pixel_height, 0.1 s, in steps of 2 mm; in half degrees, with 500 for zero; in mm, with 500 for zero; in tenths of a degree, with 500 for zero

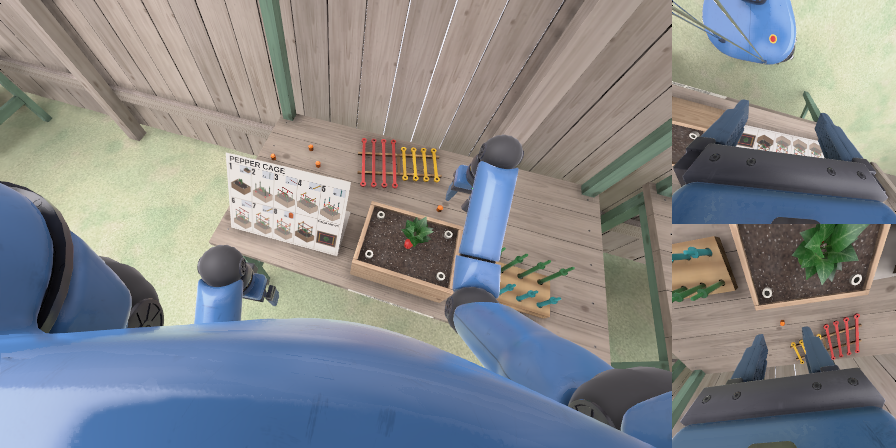R 340 690 423, 4 99 15, -96 0 27, 50. L -199 718 162, 0 100 0, -98 0 19, 94. Base. Camera 1699, 0 90 44, 100 0 0

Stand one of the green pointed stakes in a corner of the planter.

R475206499503501499494 L253294491 B500500500
